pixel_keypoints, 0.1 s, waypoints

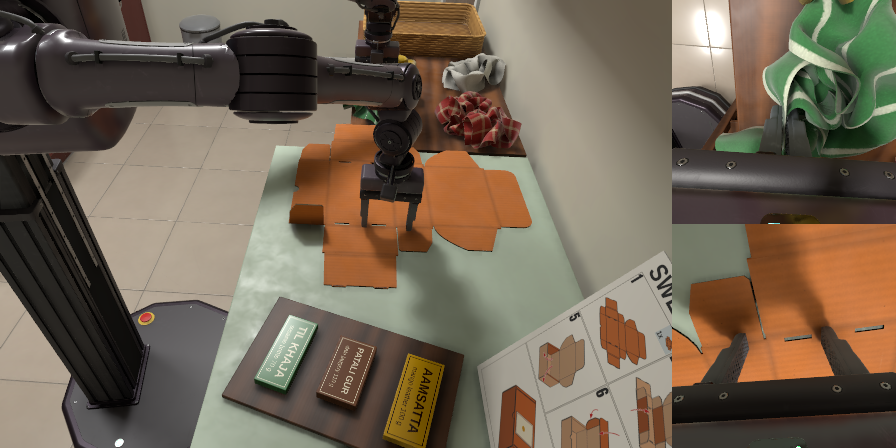R 99 -5 931, -1 72 69, -99 -8 6, 76. L 104 -370 1294, -2 76 66, 100 6 -4, 4. Base. Camera 641, 1 -74 -68

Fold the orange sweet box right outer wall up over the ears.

R554436509571512506526506507 L540228504540293505535292505 B500500501
